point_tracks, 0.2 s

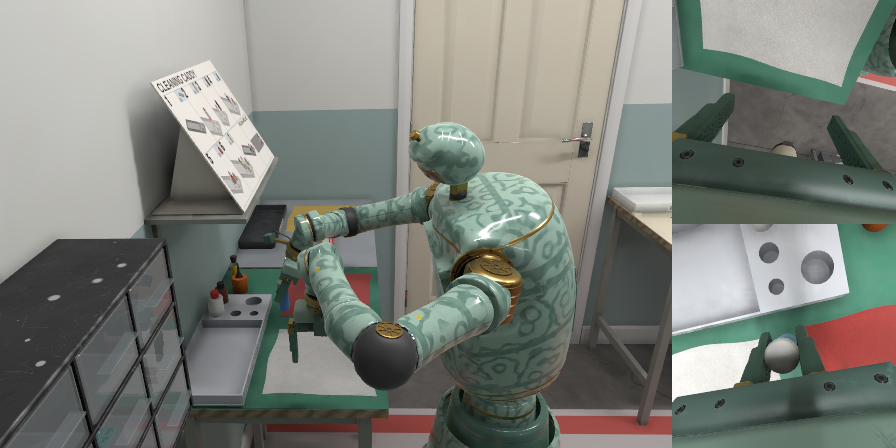R -147 184 1378, -39 84 39, 4 -40 91, 27. L -23 270 1074, 3 92 39, 100 -2 -4, 110. Base. Camera 788, -3 -92 -39
0: (295.6, 256.0, 1.331)
1: (278.0, 297.7, 1.356)
2: (280.6, 288.3, 1.399)
10: (321.5, 304.2, 1.027)
11: (355.5, 354.1, 1.072)
12: (292.3, 354.5, 1.076)
base: (0.000, 0.000, 0.000)

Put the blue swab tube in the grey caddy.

0: (275.0, 256.7, 1.335)
1: (257.6, 297.6, 1.362)
2: (260.4, 289.4, 1.400)
10: (321.5, 304.1, 1.027)
11: (355.4, 354.0, 1.072)
12: (292.3, 354.5, 1.077)
